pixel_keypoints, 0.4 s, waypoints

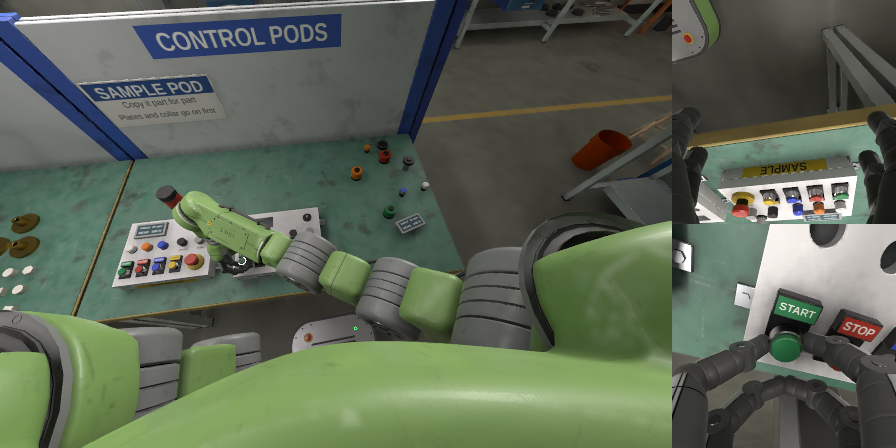R -299 133 718, 11 64 76, 89 -41 22, 20, tips 18 -16 145, 18 20 146, -18 5 141, -18 -5 141. L -586 344 548, 3 16 99, -99 -9 5, 126, tips 18 74 147, 18 -74 147, -18 -74 147, -18 74 147. Base. Head -10 62. Camera 771, 0 -47 -88

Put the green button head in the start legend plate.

R388528501398565499413555502t500498499i500502500m500501500r500498500 L194751500 B500500500
